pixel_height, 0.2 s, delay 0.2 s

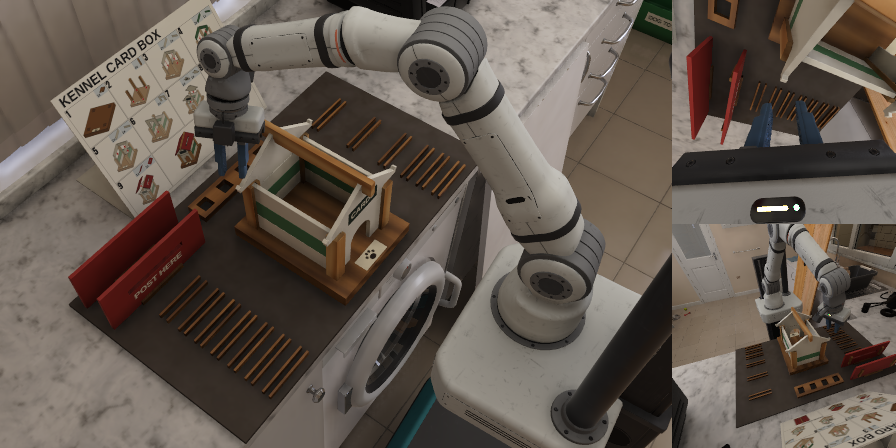R -180 971 822, -4 96 -26, 99 -1 -16, 26. Base. Camera 1213, 0 81 59, 100 0 0

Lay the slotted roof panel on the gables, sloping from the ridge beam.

R195191175489547506500 B500500500
